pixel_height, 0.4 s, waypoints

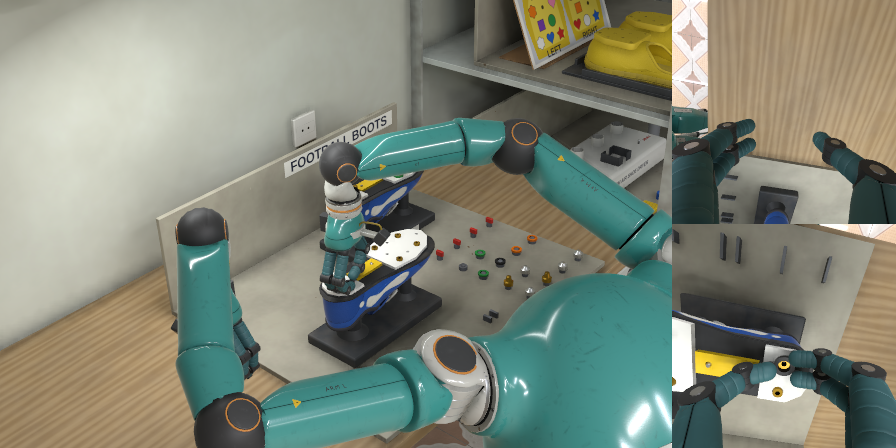R -25 920 1371, 1 100 0, -49 1 -87, 12, tips 0 -16 129, 12 13 130, -12 13 131. L -220 900 1138, 1 100 1, -82 0 58, 62, tips 0 40 145, 12 -39 146, -12 -39 147. Base. Camera 1076, -3 50 86, 100 5 0

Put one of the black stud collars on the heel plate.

R348285153500501500488t500503498i500498499m500496498 L221364177500500500501t500500500i500500500m500500500 B500500500
